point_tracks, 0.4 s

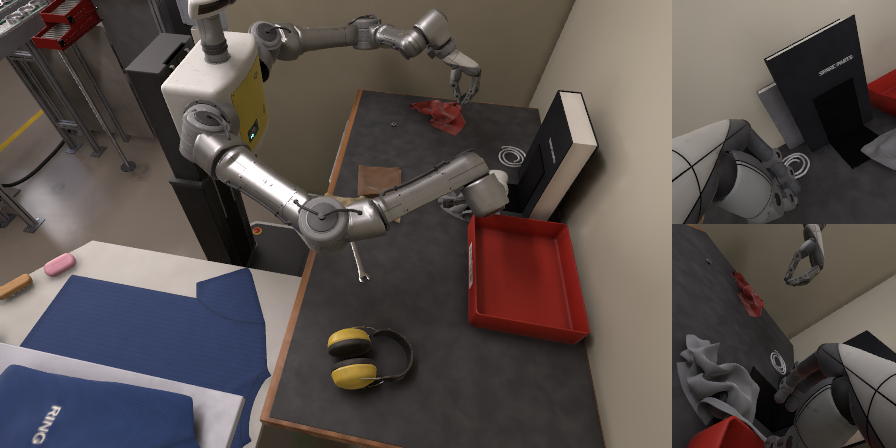R 412 -59 1030, 40 46 79, 27 -88 38, 36, tips 14 25 134, 25 77 135, 6 77 135, -11 77 131. L 387 -381 1188, 8 76 65, -97 -8 21, 0, tips 18 -46 134, 26 -56 136, 7 -55 135, -11 -56 132. Base. Camera 1820, -1 -62 -78
0: (486.0, 175.5, 0.934)
1: (488.6, 209.9, 1.019)
2: (491.2, 191.9, 1.040)
3: (0.014, 0.025, 0.134)
4: (0.025, 0.077, 0.135)
5: (0.006, 0.077, 0.135)
6: (-0.011, 0.077, 0.131)
10: (466.8, 58.6, 1.110)
11: (457.7, 98.8, 1.190)
12: (464.4, 99.0, 1.186)
13: (0.018, -0.046, 0.134)
14: (0.026, -0.056, 0.136)
15: (0.007, -0.055, 0.135)
16: (-0.011, -0.056, 0.132)
base: (0.000, 0.000, 0.000)

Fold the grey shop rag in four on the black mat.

0: (487.4, 178.2, 0.939)
1: (490.6, 211.9, 1.023)
2: (492.0, 193.7, 1.045)
10: (466.7, 58.5, 1.110)
11: (457.6, 98.8, 1.190)
12: (464.4, 98.9, 1.186)
13: (0.018, -0.049, 0.133)
14: (0.025, -0.054, 0.135)
